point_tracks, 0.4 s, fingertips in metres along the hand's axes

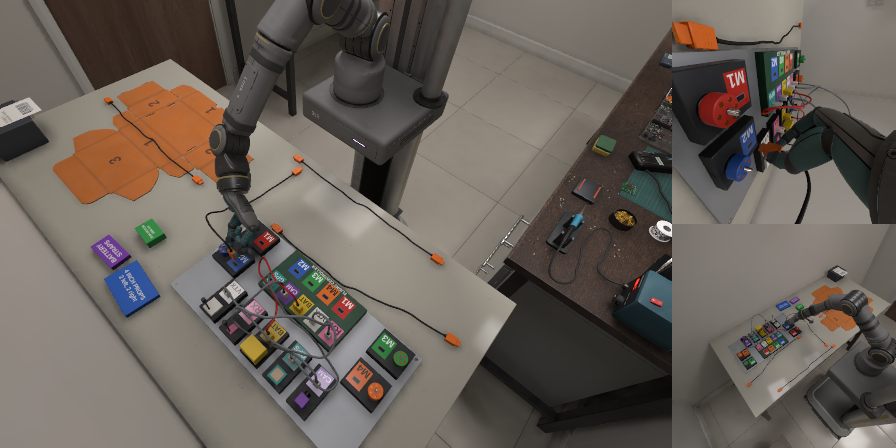R -209 52 719, -45 86 22, 78 50 -38, 4, tips 15 28 104, 13 51 105, 6 38 53. Base. Camera 696, 5 -57 -82
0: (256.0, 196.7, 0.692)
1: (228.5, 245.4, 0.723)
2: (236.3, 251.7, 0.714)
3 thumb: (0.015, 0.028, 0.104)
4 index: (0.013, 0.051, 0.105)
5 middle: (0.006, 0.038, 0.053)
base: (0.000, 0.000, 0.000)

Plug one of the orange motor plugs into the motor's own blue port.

0: (257.0, 201.3, 0.699)
1: (230.1, 249.7, 0.729)
2: (236.6, 254.9, 0.722)
3 thumb: (0.015, 0.037, 0.101)
4 index: (0.014, 0.043, 0.103)
5 middle: (0.005, 0.038, 0.053)
